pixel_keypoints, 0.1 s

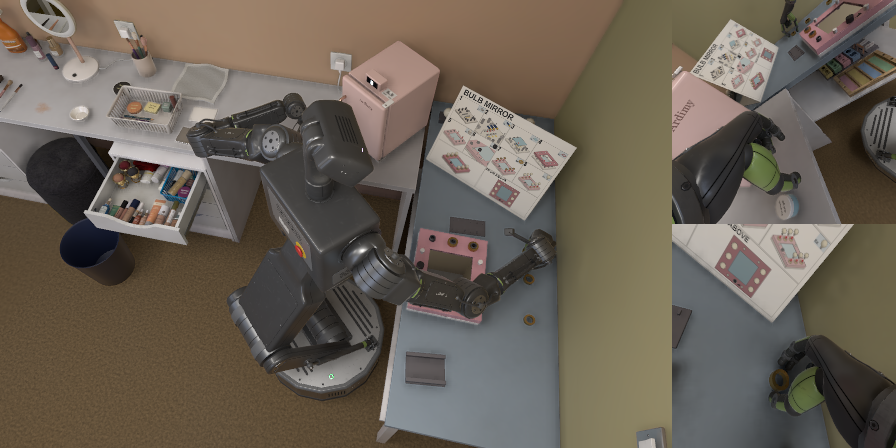R 644 86 1588, 1 47 88, 59 -71 37, 42, tips 15 18 124, 24 75 125, 6 76 125, -10 40 66, -21 39 60. L -28 -249 1637, 0 50 87, -99 -9 5, 37, tips 15 -12 124, 15 -82 125, 6 -44 74, -9 -41 66, -21 -39 60. Base. Camera 1441, 0 -49 -87

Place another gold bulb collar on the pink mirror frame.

R703513501686547501694527501t500499500i500500500m500500500r500500500l500500500 L490356500t500500500m500500500r500500500l500500500 B500500500
